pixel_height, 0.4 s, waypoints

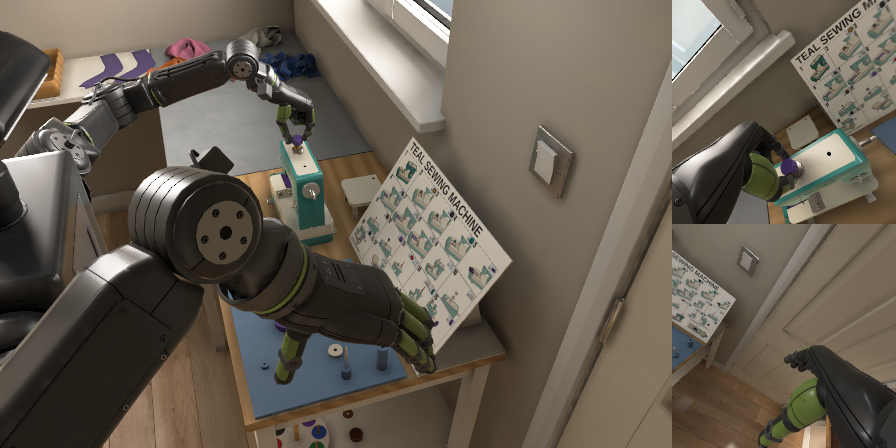R 6 419 314, 0 100 0, 96 0 29, 96, tips 15 -12 123, 21 106 124, 4 106 125, -13 107 122, -28 104 102. L -97 682 1125, -1 100 0, -94 -1 -35, 9, tips 15 -29 124, 17 -63 125, 6 -44 67, -9 -40 59, -21 -40 53. Base. Camera 930, -1 64 77, 100 1 0

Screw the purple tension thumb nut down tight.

R348355511 L296136247499587500491t503481494i502519493m500500496r500499498l500499498 B500500500
